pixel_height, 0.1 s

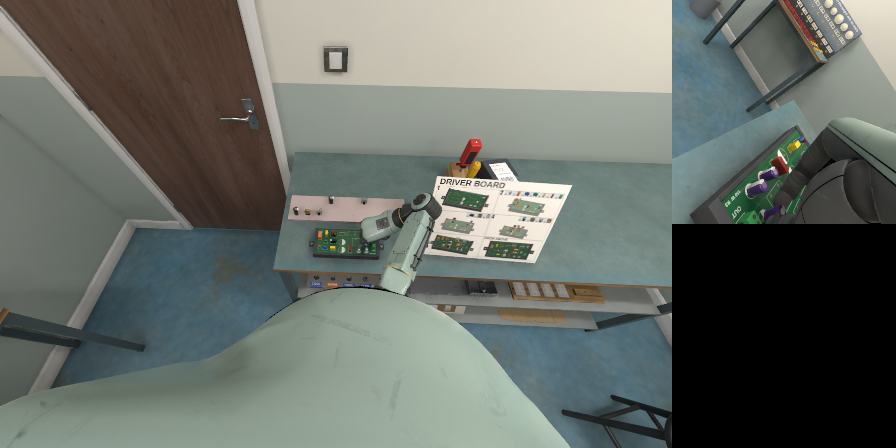R 118 840 467, -13 96 24, -97 -8 -21, 0, tips 20 43 149, 21 70 150, 8 54 75, -14 52 67. Base. Camera 899, 0 84 54, 100 0 0

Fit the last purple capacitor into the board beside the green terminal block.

R367239058t502510497i501492498m500500501r500500500 B500500500
